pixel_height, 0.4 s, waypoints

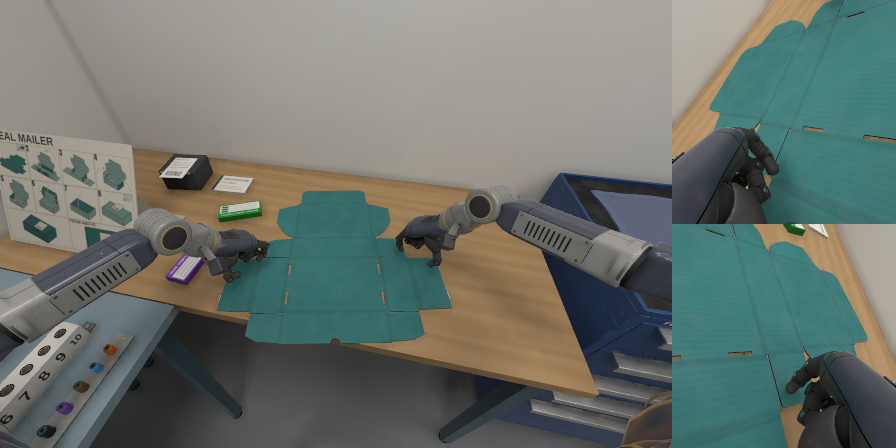R 200 546 439, 6 100 -6, -74 8 67, 45, tips 15 8 119, 15 91 123, 6 44 75, -10 40 66, -21 39 60. L -209 548 401, -1 100 -1, -65 -1 -76, 29, tips 16 -16 107, 16 -78 108, 6 -44 75, -10 -40 66, -22 -39 60. Base. Camera 586, 0 70 71, 100 0 0

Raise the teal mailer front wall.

R372260050503469505510t500491506i501504502m500500500r500500500l500500500 L288305043518504484499t500500500i499500501m500500500r500500501l500500501 B500500500
